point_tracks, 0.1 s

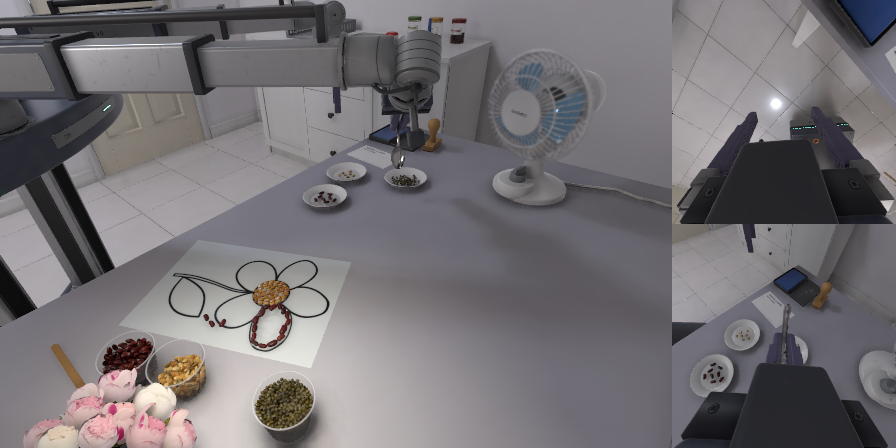R 123 -196 764, 5 11 99, 100 -3 -5, 6. L 3 -357 1151, 5 82 57, 5 57 -82, 80. Camera 425, -5 -82 -57
0: (405.3, 97.4, 0.645)
1: (390.7, 123.7, 0.765)
2: (404.0, 123.2, 0.764)
10: (333.9, 60.2, 1.083)
11: (336.9, 108.4, 1.110)
12: (335.1, 97.9, 1.192)

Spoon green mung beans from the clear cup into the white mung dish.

0: (395.4, 108.7, 0.600)
1: (385.5, 134.9, 0.720)
2: (396.4, 134.8, 0.718)
10: (333.8, 60.1, 1.083)
11: (336.9, 108.3, 1.110)
12: (335.1, 97.8, 1.192)
